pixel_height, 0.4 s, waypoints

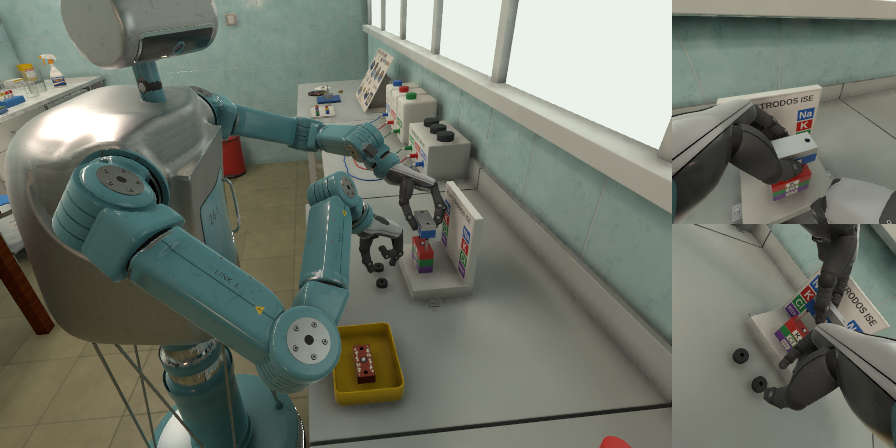R 68 496 657, 0 100 0, 93 0 37, 21, tips 15 22 125, 15 71 126, 7 44 74. L 161 426 698, 6 76 -65, -100 0 -8, 25, tips 15 -26 124, 21 -66 126, 5 -67 125. Base. Camera 561, -3 51 86, 100 6 0

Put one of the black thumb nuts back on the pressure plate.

R382275029499500501500t500500500i500500500m500500499 L423233107500500500486t502483495i500512496m500504498 B500500500
